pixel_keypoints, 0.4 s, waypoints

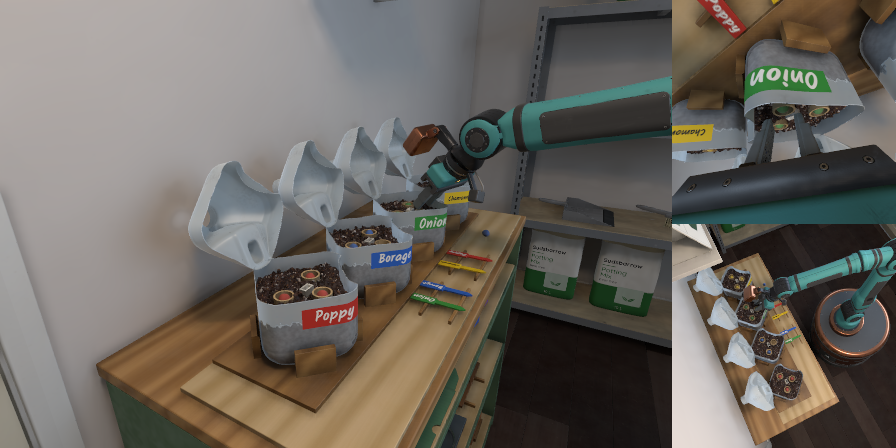R 208 -53 953, -38 54 75, -78 24 -58, 29. Camera 436, -2 -93 -36

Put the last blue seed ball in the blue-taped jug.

R650393517621443512611449509
